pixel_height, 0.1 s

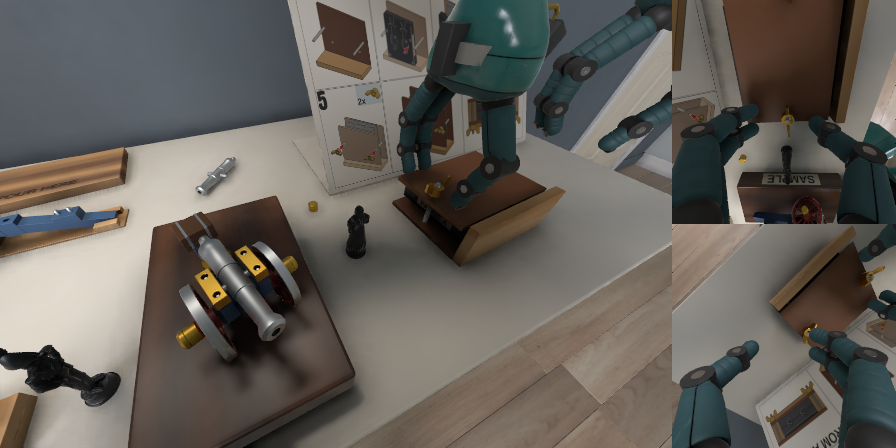R 273 112 262, -23 97 0, -95 -22 20, 55, tips 0 -37 145, 12 36 146, -12 36 146. L 113 151 227, 0 100 0, 38 0 -93, 55, tips 0 37 145, 12 -36 147, -12 -36 147. Base. Head 15 45. Camera 225, 0 71 71, 100 0 0

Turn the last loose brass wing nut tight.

R558149092503467504501t500500500i500501500m500500500 L435172074500500500501t500500500i500500500m500499500 B500500500 E501500
